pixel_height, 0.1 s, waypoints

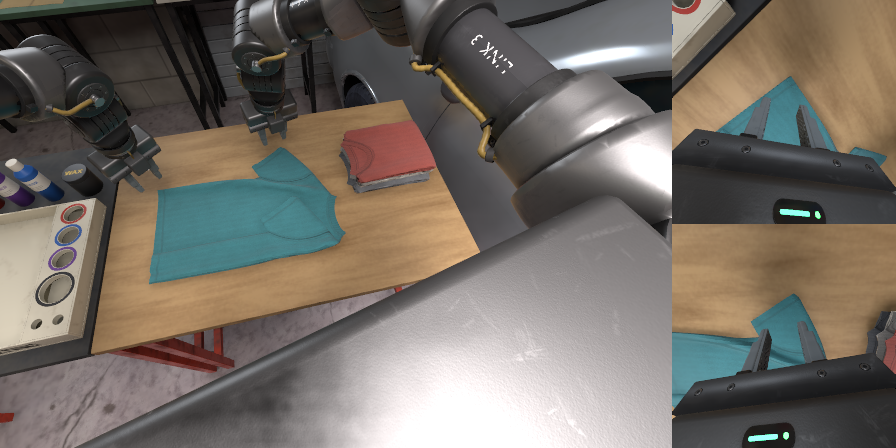R -154 534 557, -11 97 21, 89 1 45, 38. L -426 539 427, -13 98 11, 60 -1 80, 38. Base. Head -25 60. Camera 634, 0 87 50, 100 0 0

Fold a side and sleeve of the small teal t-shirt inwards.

R270140078500488500500 L152181076500528501500 E502498
